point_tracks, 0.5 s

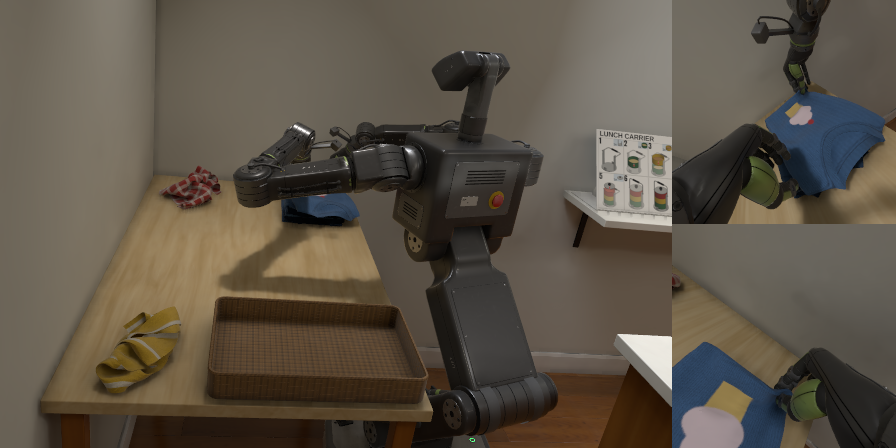R -22 -149 2076, -36 92 16, -36 -29 89, 1, tips 11 40 124, 20 54 127, 4 59 126, -12 49 120, -27 50 109. L -102 -114 1834, -7 89 44, 7 45 -89, 28, tips 15 -25 124, 21 -68 125, 4 -69 125, -13 -68 122, -28 -71 109. Base. Camera 722, 13 -92 -38
0: (341.0, 147.9, 2.057)
1: (329.8, 181.0, 2.067)
2: (327.7, 179.6, 2.086)
3: (0.011, 0.040, 0.124)
4: (0.020, 0.054, 0.127)
5: (0.004, 0.059, 0.126)
6: (-0.012, 0.049, 0.120)
7: (-0.027, 0.050, 0.109)
10: (303.7, 149.0, 1.781)
11: (301.9, 189.0, 1.813)
12: (301.7, 182.9, 1.856)
13: (0.015, -0.025, 0.124)
14: (0.021, -0.068, 0.125)
15: (0.004, -0.069, 0.125)
16: (-0.013, -0.068, 0.122)
17: (-0.028, -0.071, 0.109)
base: (0.000, 0.000, 0.000)

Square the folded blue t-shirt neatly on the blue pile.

0: (341.0, 147.9, 2.057)
1: (329.7, 181.0, 2.067)
2: (327.7, 179.7, 2.085)
3: (0.019, 0.070, 0.109)
4: (0.019, 0.033, 0.118)
5: (0.004, 0.049, 0.121)
6: (-0.012, 0.048, 0.120)
10: (308.6, 153.5, 1.763)
11: (304.2, 193.0, 1.802)
12: (303.3, 185.6, 1.843)
14: (0.021, -0.069, 0.125)
15: (0.004, -0.068, 0.125)
17: (-0.028, -0.070, 0.109)
